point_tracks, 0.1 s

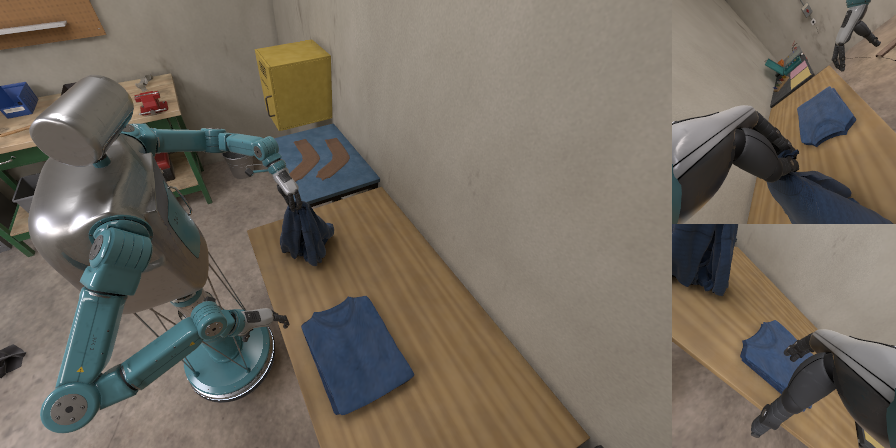R -210 315 925, 2 67 74, 91 -32 26, 96, tips 15 -12 123, 21 106 124, 4 106 125. L -151 -58 1107, 15 75 64, -67 -41 63, 3, tips 14 -33 124, 21 -49 125, 5 -52 126. Base. Camera 1924, -2 -67 -75
0: (255.6, 310.8, 0.835)
1: (244.7, 337.4, 0.909)
2: (282.7, 321.4, 0.940)
3: (0.015, -0.012, 0.123)
4: (0.021, 0.106, 0.124)
5: (0.004, 0.106, 0.125)
10: (283.9, 178.1, 1.030)
11: (290.6, 205.4, 1.114)
12: (294.3, 207.8, 1.100)
13: (0.014, -0.033, 0.124)
14: (0.021, -0.049, 0.125)
15: (0.005, -0.052, 0.126)
base: (0.000, 0.000, 0.000)

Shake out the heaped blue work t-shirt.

0: (255.6, 310.8, 0.835)
1: (244.7, 337.5, 0.909)
2: (282.7, 321.4, 0.940)
10: (282.6, 164.0, 0.997)
11: (290.6, 193.9, 1.078)
12: (294.0, 195.7, 1.066)
13: (0.021, -0.073, 0.104)
14: (0.018, -0.023, 0.110)
15: (0.005, -0.036, 0.118)
